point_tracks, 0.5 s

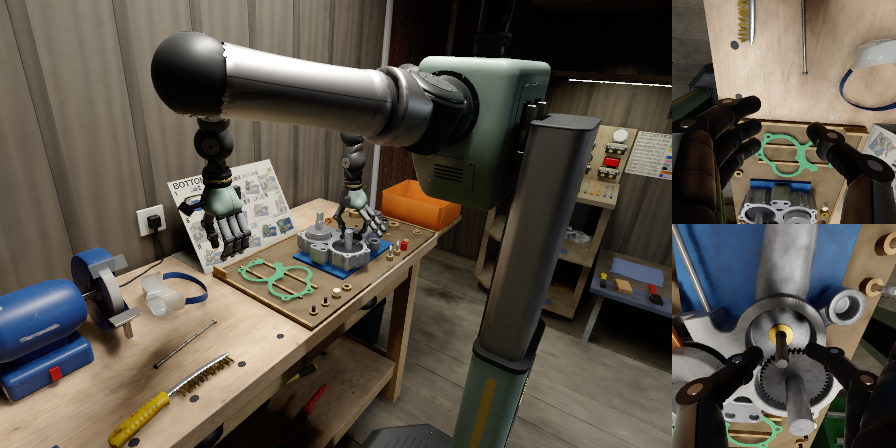R 53 20 1250, 0 92 40, 93 15 -35, 39, tips 0 -29 145, 23 102 130, 0 27 147, -23 102 129. L -254 50 853, -4 92 40, -79 -27 55, 42, tips 0 31 144, 23 -30 146, 0 -29 146, -23 -29 146. Base. Camera 632, 4 -91 -40
0: (351.7, 194.8, 1.202)
1: (342.9, 227.8, 1.260)
2: (359.6, 230.6, 1.240)
3: (0.000, -0.029, 0.145)
4: (0.023, 0.102, 0.130)
5: (0.000, 0.027, 0.147)
6: (-0.023, 0.102, 0.129)
10: (218.0, 195.1, 0.805)
11: (214.2, 241.3, 0.870)
12: (231.5, 249.6, 0.836)
13: (0.000, 0.031, 0.144)
14: (0.023, -0.030, 0.146)
15: (0.000, -0.029, 0.146)
16: (-0.023, -0.029, 0.146)
base: (0.000, 0.000, 0.000)

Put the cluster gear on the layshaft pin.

0: (352.3, 192.2, 1.207)
1: (343.5, 225.1, 1.266)
2: (360.2, 228.2, 1.242)
3: (0.000, -0.030, 0.145)
4: (0.023, 0.103, 0.130)
5: (0.000, 0.028, 0.146)
6: (-0.023, 0.102, 0.130)
10: (218.1, 195.1, 0.805)
11: (214.2, 241.3, 0.870)
12: (231.5, 249.6, 0.836)
14: (0.023, -0.029, 0.146)
